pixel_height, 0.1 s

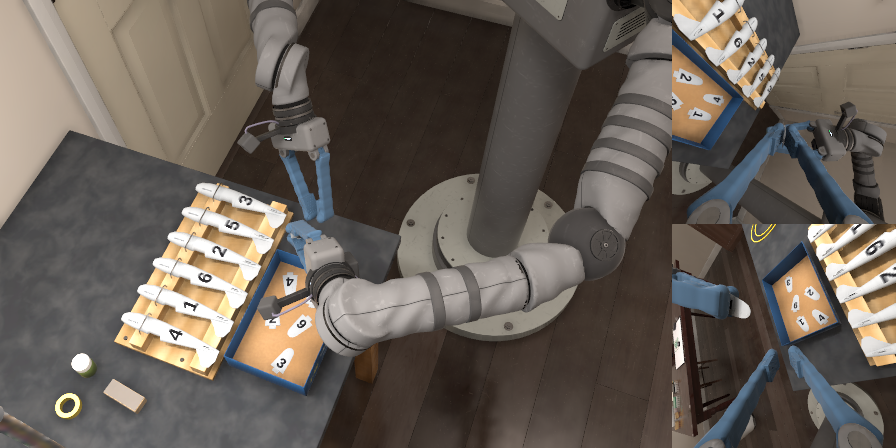R -83 1055 620, 18 77 -61, -72 53 46, 16. L -108 985 541, -36 51 78, -6 -85 53, 1. Camera 1217, -4 87 49, 100 5 0

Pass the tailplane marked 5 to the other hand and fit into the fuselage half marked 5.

R306184186489507478500 L302225234517487501499
